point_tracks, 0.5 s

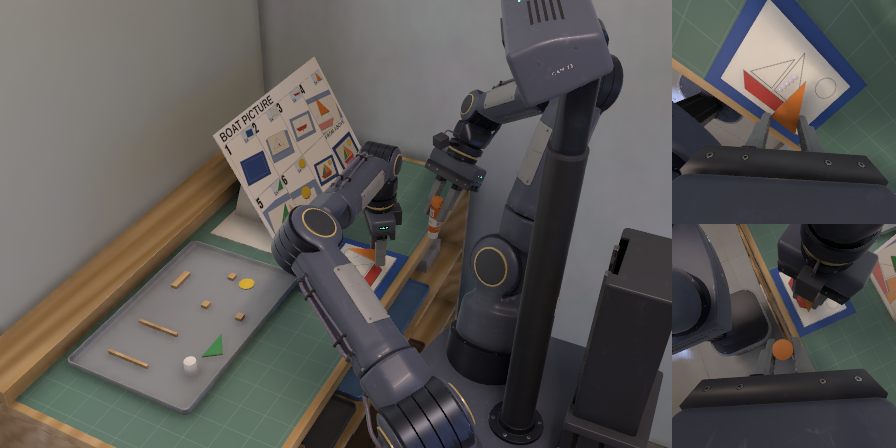R 202 -24 1578, -39 89 26, -69 -46 56, 23. L 86 60 1602, 2 80 60, -15 -59 80, 38. Base. Camera 1053, -1 -80 -60
0: (459.7, 157.6, 1.548)
1: (442.6, 216.1, 1.566)
2: (426.5, 206.5, 1.590)
10: (377.6, 204.6, 1.531)
11: (374.2, 243.5, 1.625)
12: (379.6, 260.9, 1.579)
base: (0.000, 0.000, 0.000)

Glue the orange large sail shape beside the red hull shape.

0: (459.6, 157.6, 1.547)
1: (438.1, 213.5, 1.572)
2: (430.6, 209.0, 1.583)
10: (370.8, 207.2, 1.538)
11: (367.9, 247.9, 1.629)
12: (372.5, 263.7, 1.584)
